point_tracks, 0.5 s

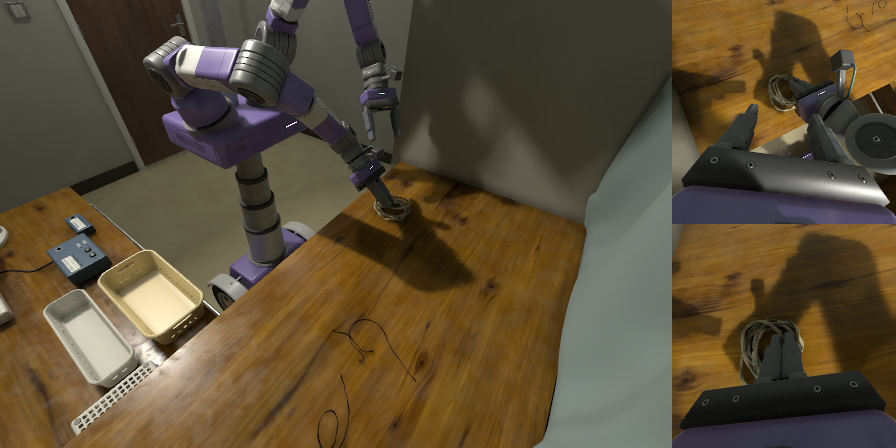R 149 -64 876, 60 79 13, -58 54 -61, 5. L 141 -258 875, 19 98 8, -94 20 -26, 70. Camera 579, 0 -75 -66
0: (362.1, 166.9, 0.860)
1: (388.6, 198.5, 0.883)
2: (384.4, 202.9, 0.868)
10: (376.7, 91.5, 0.865)
11: (369.7, 135.6, 0.863)
12: (397.8, 131.7, 0.887)

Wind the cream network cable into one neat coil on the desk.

0: (361.9, 170.2, 0.868)
1: (388.0, 201.8, 0.889)
2: (384.7, 205.3, 0.876)
10: (376.7, 91.4, 0.865)
11: (369.7, 135.6, 0.863)
12: (397.8, 131.7, 0.887)
